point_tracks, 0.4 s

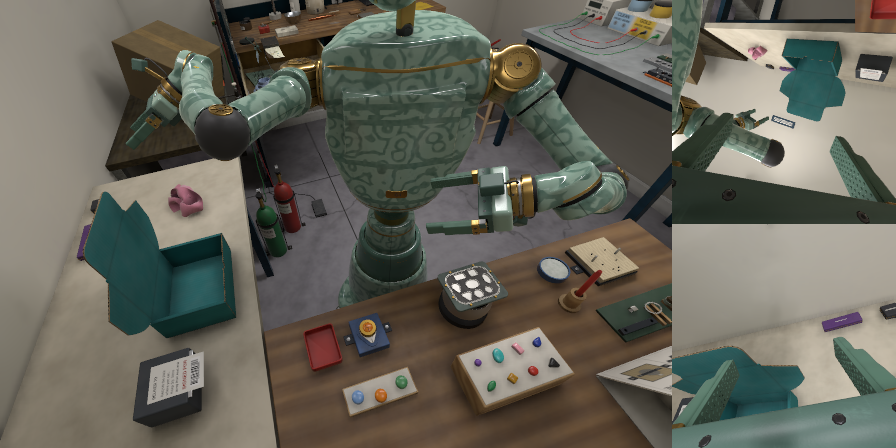R -480 -214 759, -74 66 12, -38 -56 74, 99. L 184 -36 585, -88 7 47, -25 78 -58, 101. Base. Camera 769, -8 -67 -74
0: (168.1, 97.9, 0.744)
1: (132.2, 142.8, 0.715)
2: (136.5, 125.3, 0.803)
10: (508.9, 196.3, 0.529)
11: (432.7, 229.2, 0.550)
12: (436.9, 180.4, 0.620)
base: (0.000, 0.000, 0.000)

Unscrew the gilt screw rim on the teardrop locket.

0: (165.1, 132.9, 0.707)
1: (142.1, 187.9, 0.695)
2: (136.0, 165.4, 0.765)
10: (482.6, 214.5, 0.539)
11: (412.6, 251.1, 0.573)
12: (422.9, 212.4, 0.651)
